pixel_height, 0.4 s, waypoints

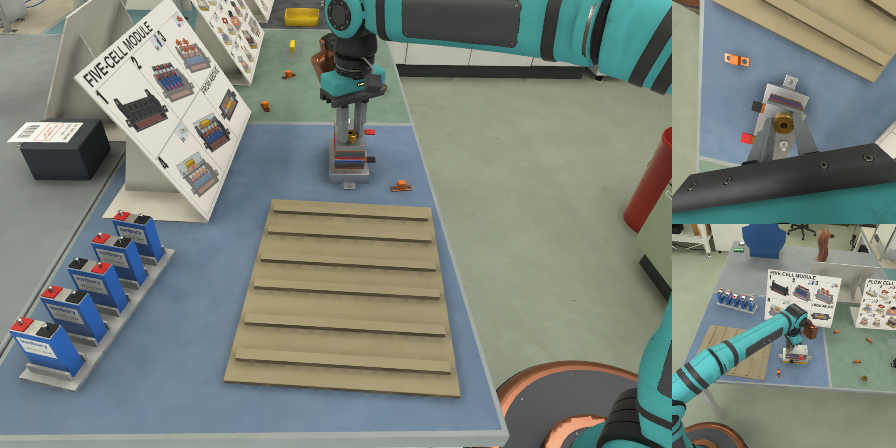R 38 442 787, 0 100 0, -84 0 -54, 25. Base. Camera 541, 1 65 76, 100 -2 0

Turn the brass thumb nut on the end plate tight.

R350132099500607500492
